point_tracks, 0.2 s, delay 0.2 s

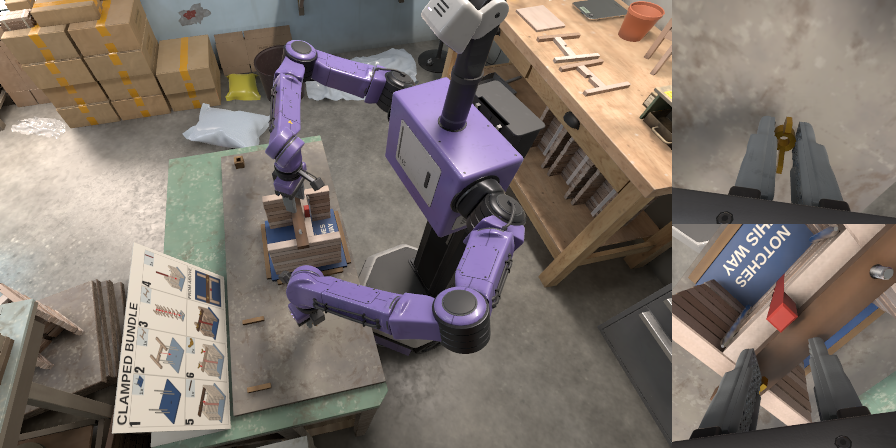R -114 -63 1044, 3 55 83, -39 77 -50, 41. L -63 255 1000, 2 56 83, 83 -47 30, 17. Base. Camera 1042, -2 -56 -83
0: (288.8, 171.9, 0.944)
1: (299.1, 192.5, 1.060)
2: (289.5, 208.7, 1.029)
10: (308.1, 301.1, 0.900)
11: (317.4, 314.6, 1.005)
12: (305.7, 322.1, 0.994)
base: (0.000, 0.000, 0.000)

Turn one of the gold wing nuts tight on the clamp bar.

0: (273.5, 169.4, 0.951)
1: (282.0, 189.8, 1.068)
2: (279.1, 206.8, 1.034)
10: (308.0, 301.2, 0.900)
11: (314.6, 316.3, 1.003)
12: (308.2, 320.4, 0.997)
